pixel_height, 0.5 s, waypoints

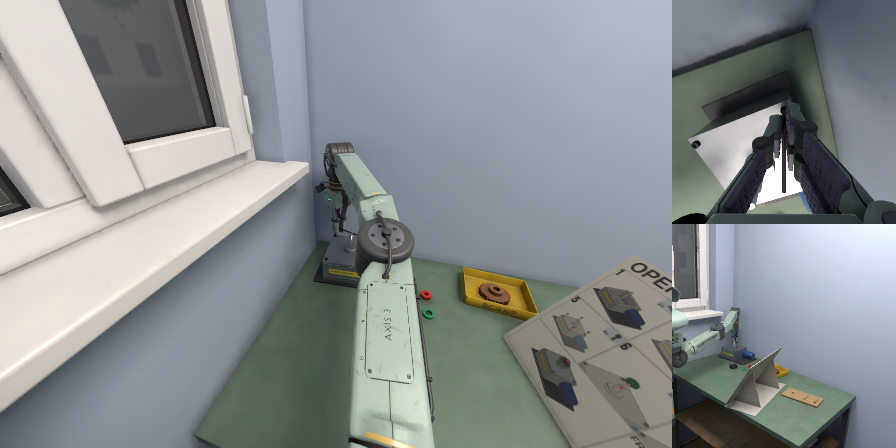R 4 415 672, -2 100 1, 57 0 82, 4. Base. Camera 537, 0 51 86, 100 0 0

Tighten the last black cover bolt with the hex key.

R358225138502441495496 B500500500
